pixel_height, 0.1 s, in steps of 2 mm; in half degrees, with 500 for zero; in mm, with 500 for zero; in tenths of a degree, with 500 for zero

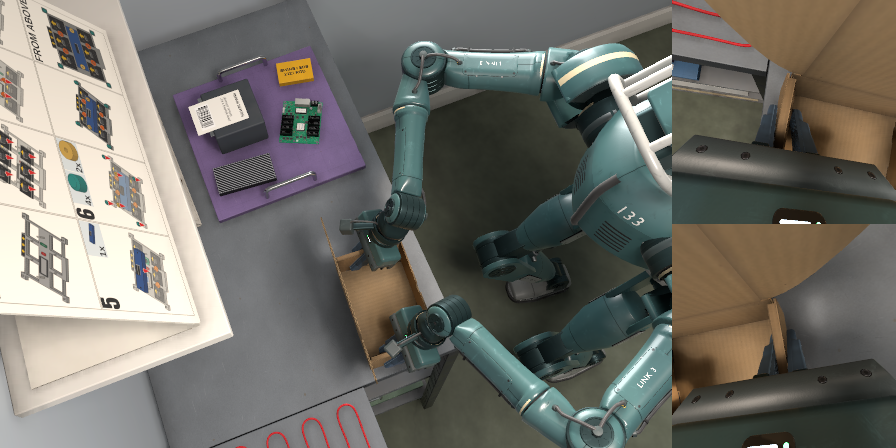R -25 1451 503, -46 87 -15, -33 -1 94, 10. L 39 1448 308, -48 86 -14, -31 -2 95, 20. Base. Camera 2301, -4 93 37, 100 4 0

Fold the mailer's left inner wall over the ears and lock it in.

R354261424500498501497 L388357427499501499494 B500500500
